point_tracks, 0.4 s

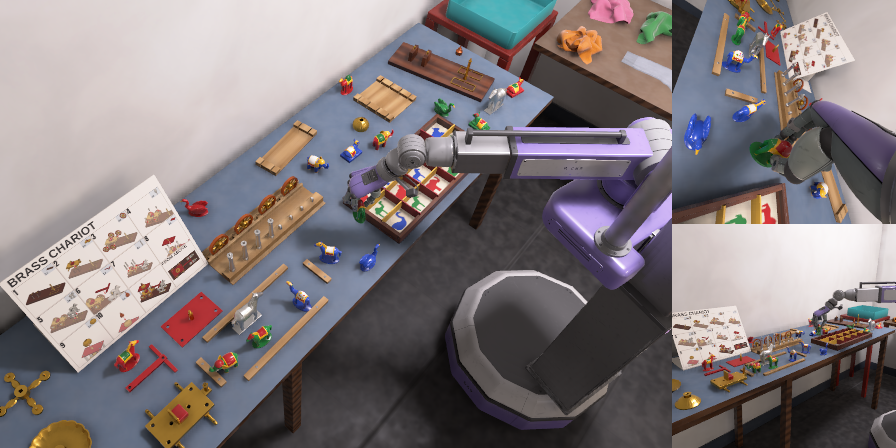R 65 -52 1578, -9 46 88, -97 18 -19, 17, tips 15 31 122, 24 62 123, 7 63 123, -8 29 71, -16 29 62. Base. Camera 1405, 5 -57 -82
0: (364.7, 180.5, 1.472)
1: (365.4, 202.5, 1.581)
2: (352.3, 204.9, 1.574)
3: (0.015, 0.031, 0.122)
4: (0.024, 0.062, 0.123)
5: (0.007, 0.063, 0.123)
6: (-0.008, 0.029, 0.071)
7: (-0.016, 0.029, 0.062)
base: (0.000, 0.000, 0.000)

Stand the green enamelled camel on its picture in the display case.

0: (383.3, 152.2, 1.460)
1: (383.0, 178.9, 1.565)
2: (375.3, 176.2, 1.568)
3: (0.017, 0.048, 0.116)
4: (0.023, 0.052, 0.120)
5: (0.006, 0.054, 0.119)
6: (-0.008, 0.029, 0.070)
7: (-0.015, 0.029, 0.064)
